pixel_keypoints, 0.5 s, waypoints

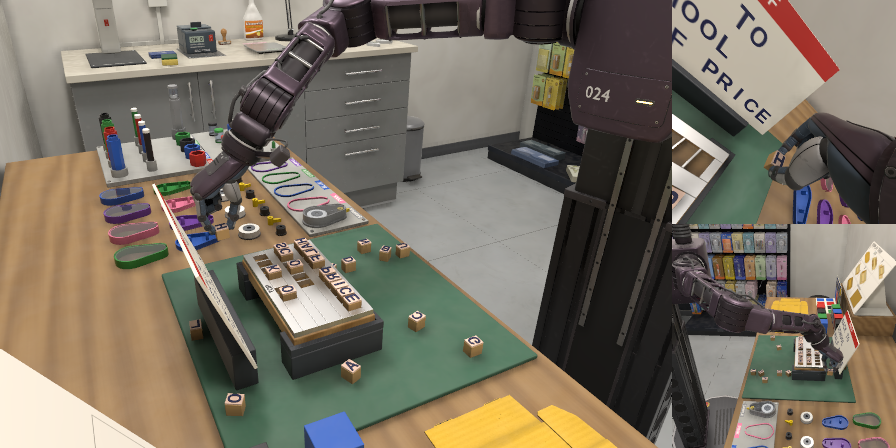R -182 3 832, 2 84 54, -92 23 -31, 7, tips 13 25 104, 13 52 105, 5 37 53, -9 34 48, -18 34 43. Base. Camera 491, 0 -89 -46

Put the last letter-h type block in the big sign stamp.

R419411421439508441425515444t502515495i502486495m500500501r500500500l500500500 B500500500
